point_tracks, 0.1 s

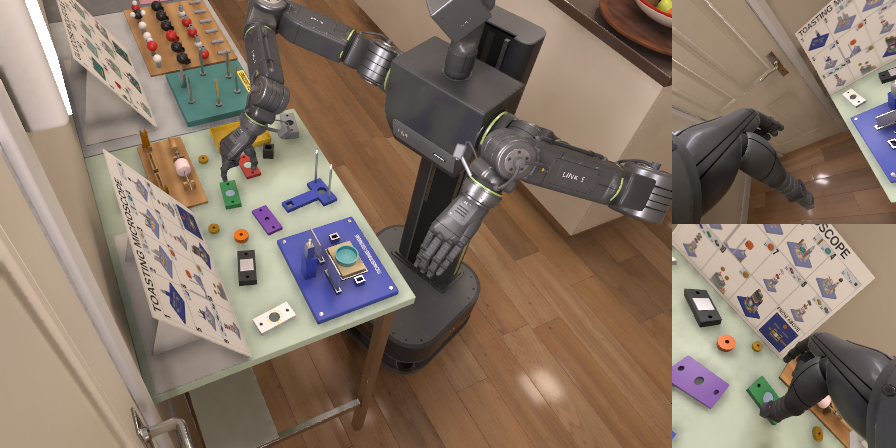R -228 -122 1304, -5 65 76, -83 39 -39, 42, tips 12 2 105, 13 76 105, 5 37 62, -8 34 56, -18 33 50. L 180 43 961, -6 64 76, 73 -49 48, 81, tips 13 10 103, 18 -89 104, 3 -90 105, -11 -90 102, -24 -88 86. Base. Camera 1046, 6 -64 -76
0: (233.7, 132.1, 1.213)
1: (249.9, 166.7, 1.316)
2: (226.3, 176.0, 1.292)
3: (0.012, 0.002, 0.105)
4: (0.013, 0.076, 0.105)
5: (0.005, 0.037, 0.062)
6: (-0.008, 0.034, 0.056)
7: (-0.018, 0.033, 0.050)
10: (454.1, 201.6, 0.869)
11: (456.5, 233.5, 0.985)
12: (419.4, 263.2, 0.937)
13: (0.013, 0.010, 0.103)
14: (0.018, -0.089, 0.104)
15: (0.003, -0.090, 0.105)
16: (-0.011, -0.090, 0.102)
17: (-0.024, -0.088, 0.086)
base: (0.000, 0.000, 0.000)

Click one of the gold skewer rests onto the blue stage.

0: (201.1, 133.2, 1.211)
1: (219.8, 168.3, 1.313)
2: (194.9, 176.5, 1.291)
3: (0.012, 0.001, 0.105)
5: (0.005, 0.036, 0.062)
6: (-0.008, 0.034, 0.055)
10: (454.1, 201.7, 0.869)
11: (456.5, 233.6, 0.985)
12: (419.4, 263.4, 0.937)
